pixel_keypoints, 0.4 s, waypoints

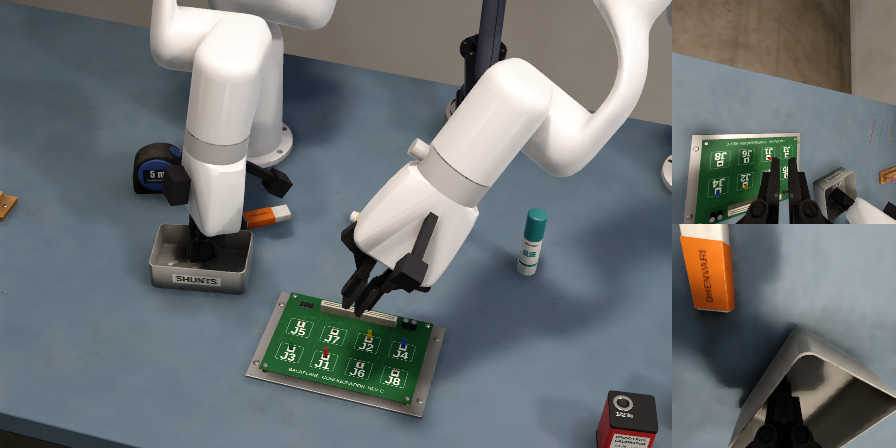R -170 25 1418, -18 78 60, 43 61 -66, 0. L 30 70 1200, -55 75 37, -83 -52 -20, 8. Camera 996, 4 -75 -66

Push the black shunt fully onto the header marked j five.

R377414501363522501369537501 L587470498509587492533608496
